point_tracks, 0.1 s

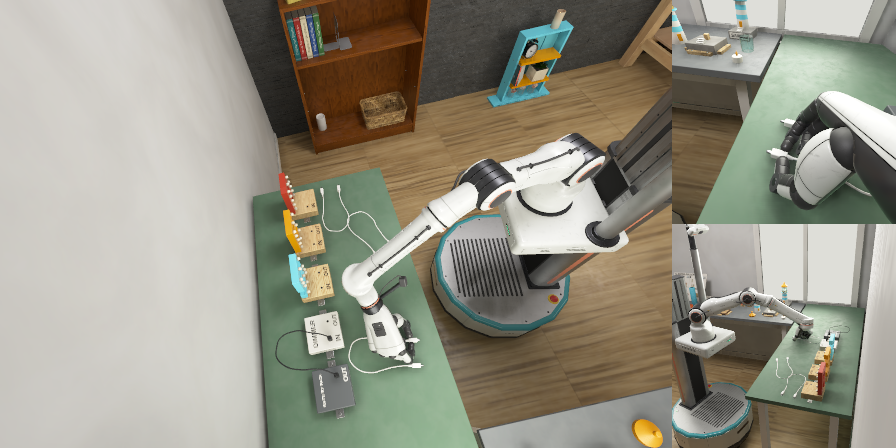R 234 367 966, 60 39 70, 3 86 -51, 0, tips 25 50 154, 26 79 156, 9 62 104, -14 57 92, -30 56 83. Base. Camera 1818, -12 -50 -86
0: (392.0, 335.1, 0.883)
1: (409.7, 337.2, 0.971)
2: (410.6, 343.9, 0.961)
3: (0.025, 0.050, 0.154)
4: (0.026, 0.079, 0.156)
5: (0.009, 0.062, 0.104)
6: (-0.014, 0.057, 0.092)
7: (-0.030, 0.056, 0.083)
base: (0.000, 0.000, 0.000)

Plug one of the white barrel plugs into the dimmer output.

0: (392.0, 335.1, 0.883)
1: (409.7, 337.2, 0.972)
2: (410.7, 344.0, 0.962)
3: (0.026, 0.054, 0.152)
4: (0.027, 0.075, 0.154)
5: (0.009, 0.062, 0.099)
6: (-0.014, 0.057, 0.088)
7: (-0.029, 0.056, 0.080)
